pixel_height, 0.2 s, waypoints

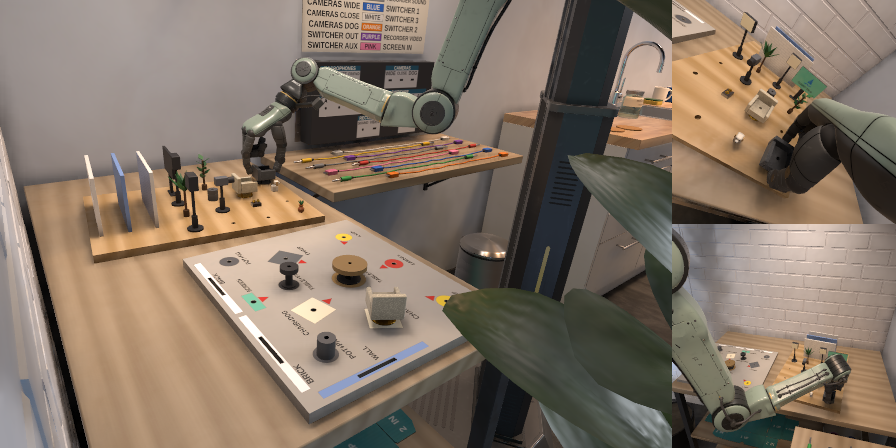R -174 338 1131, -2 100 -1, -88 -2 -47, 35, tips 19 19 149, 19 93 150, 8 53 89, -13 48 79. Base. Camera 397, 2 40 92, 100 -5 0

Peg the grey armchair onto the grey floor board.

R262170049500500500498t500500500i500498500m499500500r500500501 B500500500
